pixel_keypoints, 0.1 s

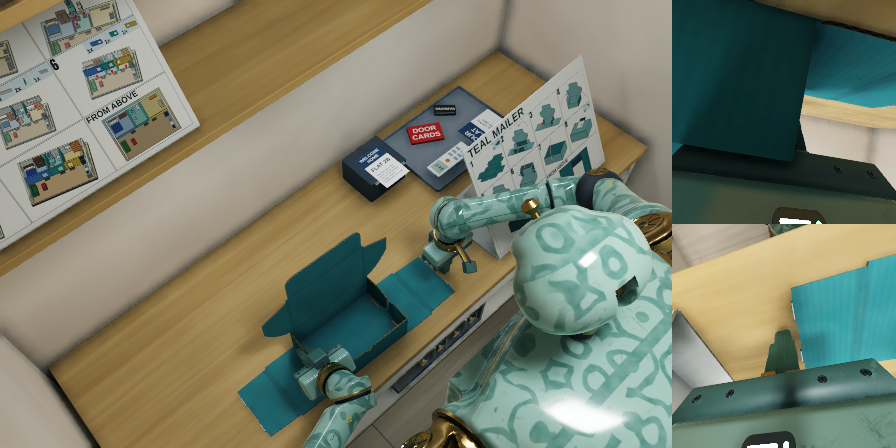R 250 101 1556, 5 55 84, -78 55 -31, 0. L -67 271 1411, -47 -22 85, -80 51 -31, 2. Base. Camera 1365, -5 -56 -83

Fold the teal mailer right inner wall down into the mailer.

R608528499606565499600572499 L493727508464695509471689507 B500500500
